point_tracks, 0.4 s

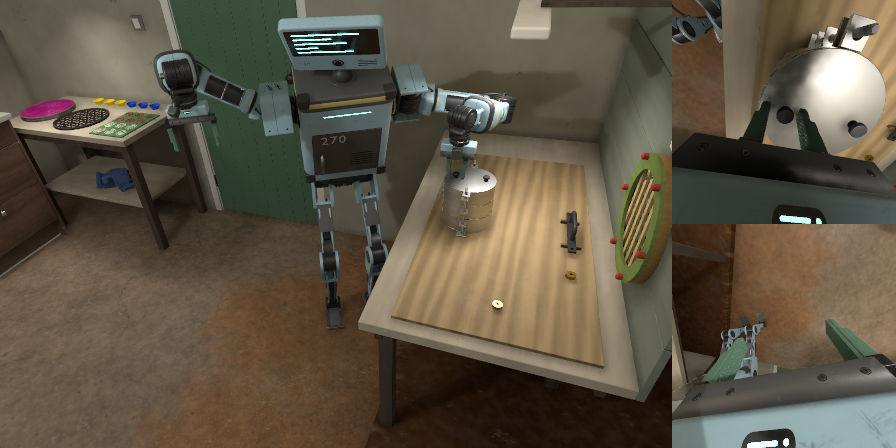R -411 -237 1315, 7 81 58, -99 14 -7, 110. L 412 -170 1525, 6 81 58, 93 17 -33, 38. Base. Camera 973, -7 -81 -58
0: (185.6, 104.0, 1.245)
1: (218.4, 140.4, 1.319)
2: (174.1, 145.8, 1.310)
10: (458.3, 141.4, 1.455)
11: (463.4, 174.6, 1.515)
12: (446.3, 172.3, 1.534)
base: (0.000, 0.000, 0.000)

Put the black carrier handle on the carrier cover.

0: (185.6, 104.0, 1.245)
1: (218.4, 140.4, 1.319)
2: (174.2, 145.9, 1.310)
10: (458.4, 138.7, 1.449)
11: (463.6, 172.1, 1.509)
12: (446.4, 169.9, 1.529)
